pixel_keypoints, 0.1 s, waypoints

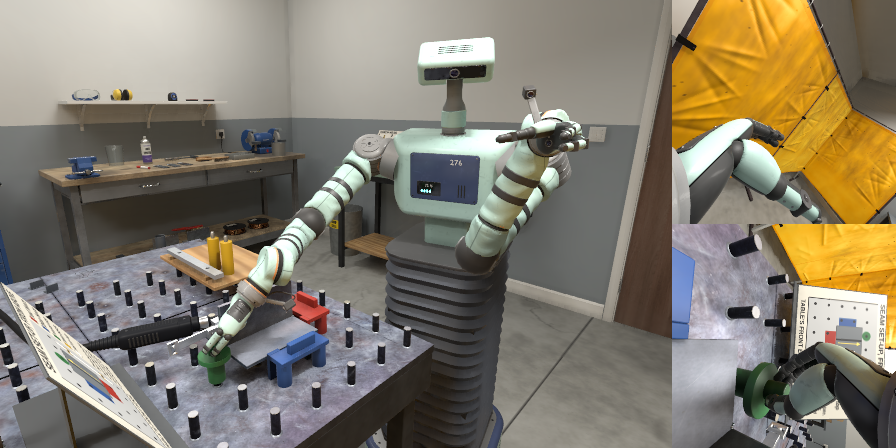R -245 251 834, -57 71 41, -27 30 -91, 17, tips 13 24 104, 18 53 105, 4 54 105. L 279 -120 581, -86 22 -46, -50 -19 85, 81, tips 13 10 103, 18 -89 104, 3 -89 105. Base. Camera 1313, -1 -96 -28

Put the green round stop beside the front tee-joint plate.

R408634503384683496377693511t500513496i499493497m500493497 L744358500664372500728374500t500500500 B500500500
